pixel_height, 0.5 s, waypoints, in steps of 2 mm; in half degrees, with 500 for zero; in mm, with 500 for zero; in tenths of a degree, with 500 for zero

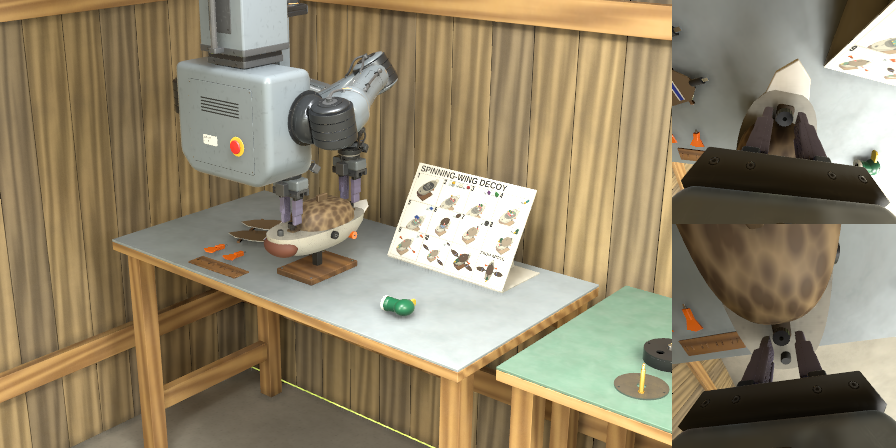R -136 952 2719, 0 100 0, 77 0 -64, 32. L 31 951 2910, 0 100 0, 75 0 -66, 32. Base. Camera 1941, 0 34 94, 100 1 0

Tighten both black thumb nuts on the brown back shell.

R290220491500434500500 L349198492500430500500 B500500500
